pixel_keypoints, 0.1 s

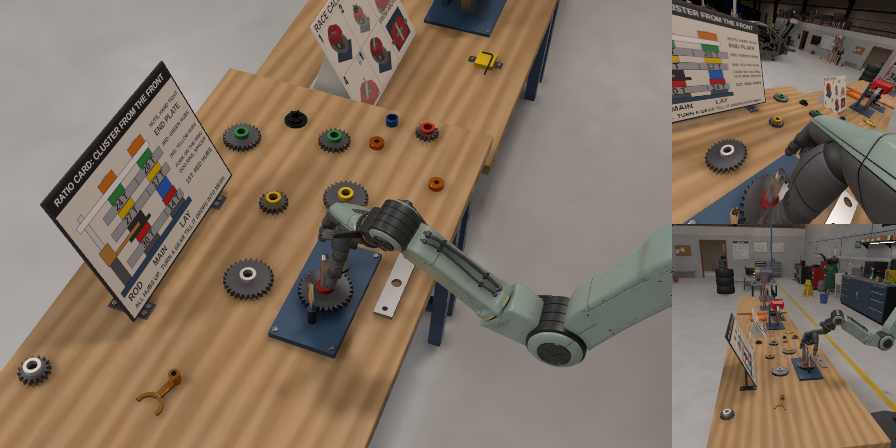R -16 60 1728, -34 66 67, -14 -74 66, 67, tips 19 -4 149, 19 112 152, 8 52 88, -13 49 78. Base. Camera 1464, 0 -67 -75

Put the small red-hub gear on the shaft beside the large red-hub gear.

R517467497498553499492508495t500510499i500497498m500500502r500500502 B500500500
